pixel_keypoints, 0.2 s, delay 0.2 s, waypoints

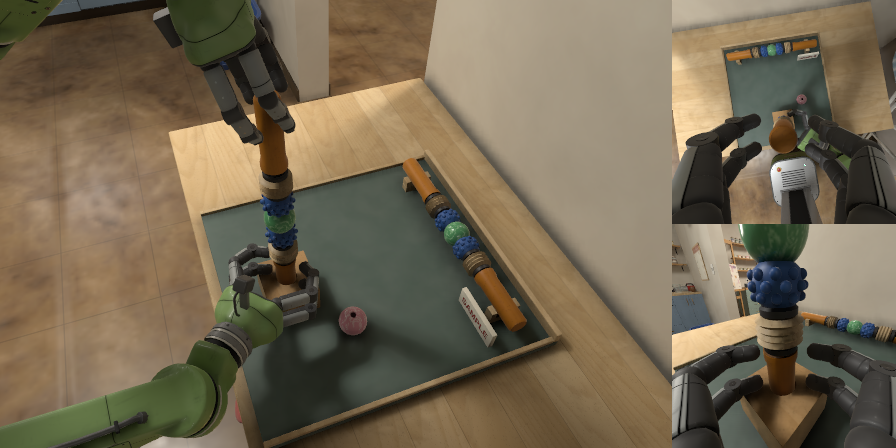R -71 60 793, 42 -59 69, 91 33 -27, 46, tips 18 -31 130, 18 31 131, -18 31 130, -18 -31 131. L -75 -126 567, 33 57 76, 17 75 -64, 52, tips 18 34 147, 18 -34 146, -18 -34 147, -18 34 147. Base. Camera 731, 1 -65 -76

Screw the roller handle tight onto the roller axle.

R409643500431546501472569499t500500500i500500500m500501500r500500500 L414215551440392547429329547t500499500i500500500m500500500r500501500 B501500500
